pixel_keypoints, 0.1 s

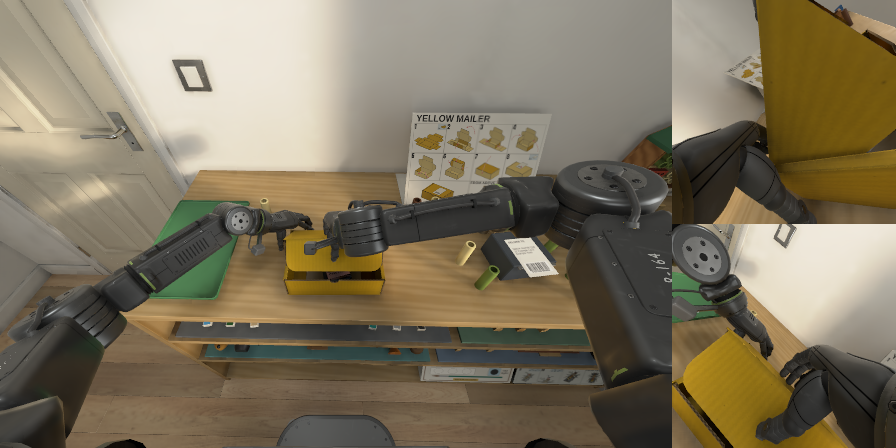R -11 41 571, -12 61 78, -19 -79 58, 56, tips 13 1 105, 18 71 105, 4 68 105, -10 68 102, -23 68 92. L -113 39 717, 17 55 82, -80 56 -21, 81, tips 12 11 103, 18 -89 104, 3 -90 105, -10 -90 102, -24 -88 86. Base. Head 0 49. Camera 624, 0 -66 -75

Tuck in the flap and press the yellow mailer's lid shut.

R505508491497557538492517499t499511500i500495500m500501500r500497500l500498500 L445482500444534500474504500t500500500i501499500m500500501r500500500l500500501 B500500500 E500499
